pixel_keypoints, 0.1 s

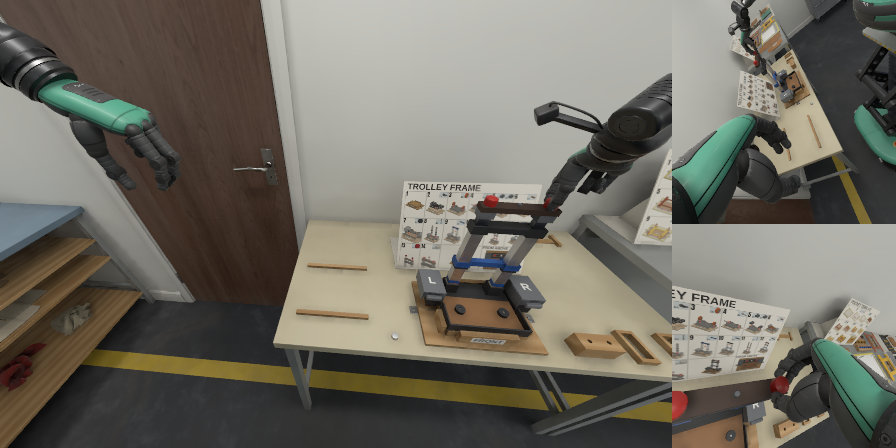R 452 -46 464, -1 78 63, 69 -45 57, 16, tips 15 31 124, 24 63 125, 6 62 125, -9 40 60, -21 40 54. L -299 -68 353, 1 78 62, -100 6 -6, 38, tips 15 -20 125, 24 -73 125, 7 -74 126, -10 -40 66, -21 -39 60. Base. Head 5 35. Camera 1374, -1 -79 -62

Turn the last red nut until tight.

R756378504711467519718464486t500502499i500500500m500500499r500500502l500500500 L260304503t500501500m500500500r500500499l500500500 B500500500
